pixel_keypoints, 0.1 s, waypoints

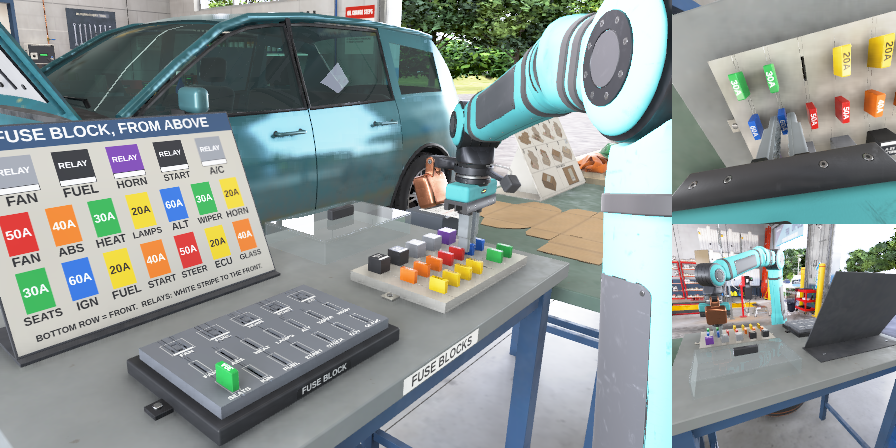R 248 38 1002, -1 96 29, -68 20 -71, 11. Camera 354, 1 -96 -28

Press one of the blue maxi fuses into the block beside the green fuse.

R634436500631526496627530504
